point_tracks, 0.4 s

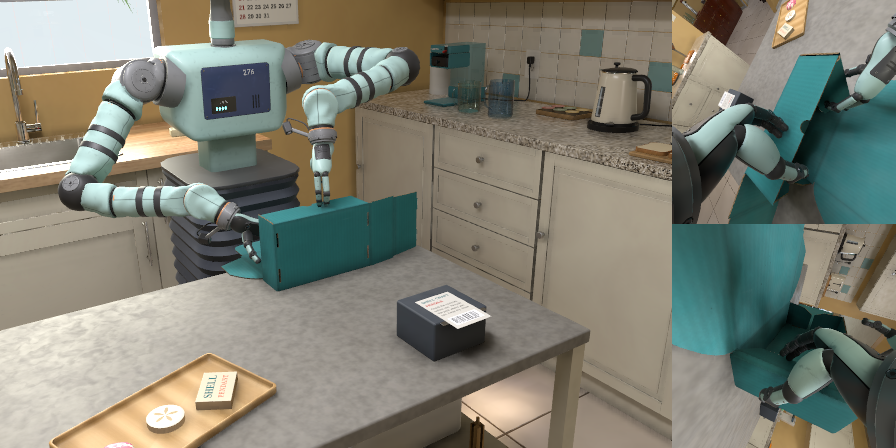R -145 69 1406, 47 76 -44, 83 -21 51, 54, tips 13 6 105, 17 72 105, 4 75 106. L -36 -67 1442, 0 84 54, -13 -54 83, 54, tips 12 -6 105, 19 -73 105, 3 -72 105. Base. Camera 605, -3 -94 -34
0: (247.4, 213.4, 1.460)
1: (254.6, 258.4, 1.387)
2: (284.3, 250.3, 1.425)
3: (0.013, 0.006, 0.105)
4: (0.017, 0.072, 0.105)
5: (0.004, 0.075, 0.106)
10: (318.6, 145.4, 1.377)
11: (317.3, 185.4, 1.473)
12: (321.0, 201.6, 1.412)
13: (0.012, -0.006, 0.105)
14: (0.019, -0.073, 0.105)
15: (0.003, -0.072, 0.105)
base: (0.000, 0.000, 0.000)

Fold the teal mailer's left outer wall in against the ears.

0: (245.8, 209.2, 1.461)
1: (251.1, 255.5, 1.392)
2: (280.3, 248.2, 1.427)
5: (0.003, 0.069, 0.105)
10: (319.7, 153.1, 1.379)
11: (317.9, 189.9, 1.482)
12: (322.1, 209.4, 1.415)
13: (0.012, -0.007, 0.105)
14: (0.019, -0.083, 0.105)
15: (0.003, -0.079, 0.107)
